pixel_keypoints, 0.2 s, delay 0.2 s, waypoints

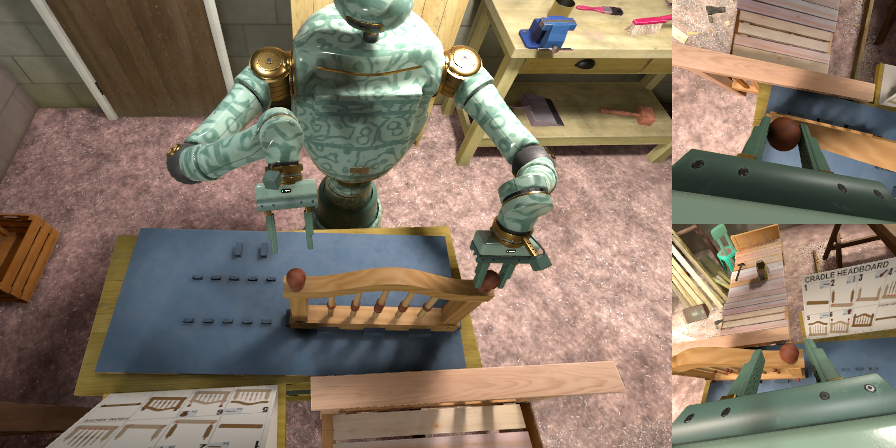R -84 39 705, 8 98 21, -99 10 -10, 56. L 323 121 770, -5 79 61, -100 -2 -5, 38. Base. Camera 1064, 4 -50 -86

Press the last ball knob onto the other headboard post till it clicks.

R450436501475527501436532500 L665526526643589526651589523 B500500499
